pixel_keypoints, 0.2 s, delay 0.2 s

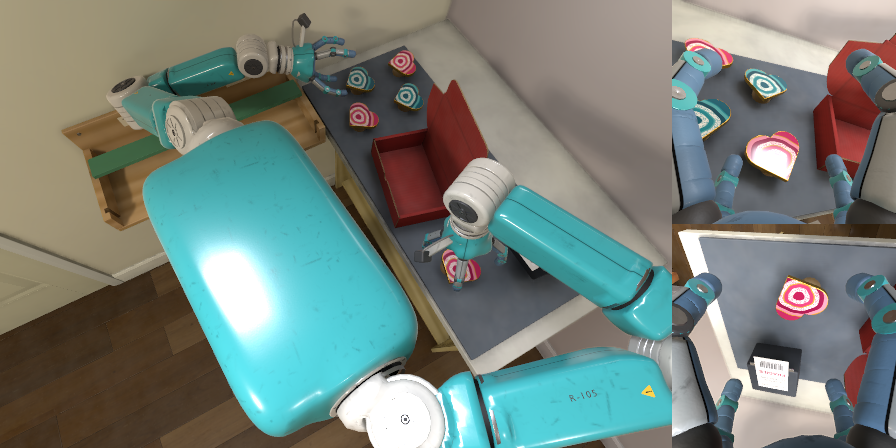R 234 56 637, 22 46 86, 29 -88 39, 111, tips 0 -63 123, 62 0 123, 0 62 123, -62 0 123. L 13 -385 843, 94 -4 33, 33 -5 -94, 112, tips 0 62 123, 63 0 123, 0 -63 123, -62 0 123. Base. Camera 830, 1 -37 -93

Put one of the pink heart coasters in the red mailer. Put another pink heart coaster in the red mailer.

R645525535628608541629506536t500500499i500500500m500500500r500500500 L484257519541240538515297527t500500500i500500500m500500500r500500500 B500500500
